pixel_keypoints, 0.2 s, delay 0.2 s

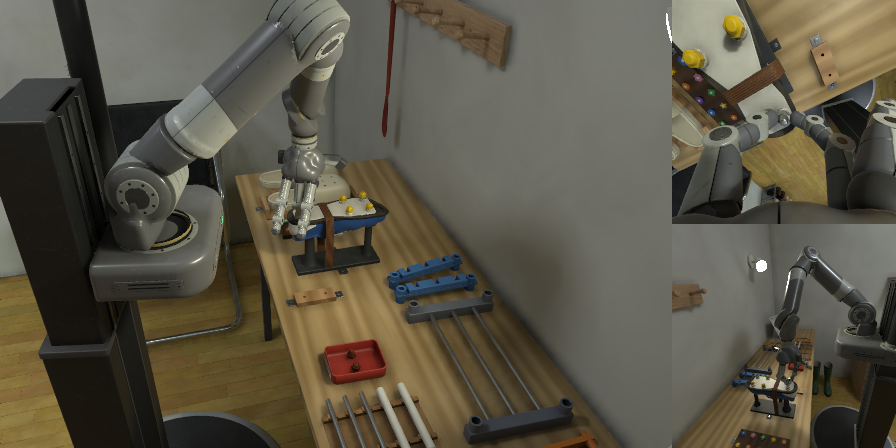R -76 -36 1432, -2 84 54, -28 51 -81, 15, tips 0 -20 176, 30 119 162, 0 18 178, -30 123 158. Base. Camera 937, 2 -84 -54

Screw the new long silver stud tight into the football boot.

R468413500470474495466480504t500525488i500497503m500463479r500493506 B500500500
